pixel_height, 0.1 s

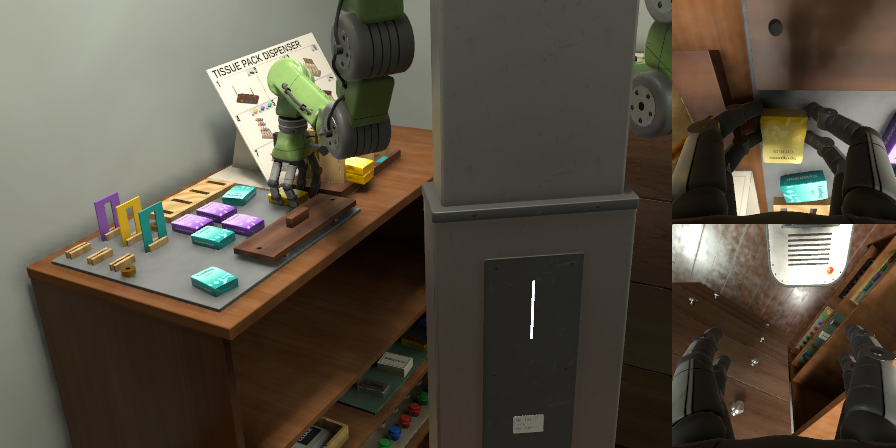R 370 523 1437, 0 100 0, -100 0 -2, 126, tips 18 -74 147, 18 74 147, -18 74 147, -18 -74 147. L -127 647 1600, -5 100 3, -55 0 -83, 46, tips 18 31 146, 18 -31 146, -18 -31 147, -18 31 146. Base. Camera 672, -3 41 91, 100 7 0

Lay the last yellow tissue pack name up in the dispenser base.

R551151150 L295195026500500500493t500497500i500504499m500505499r500495499 B500500500
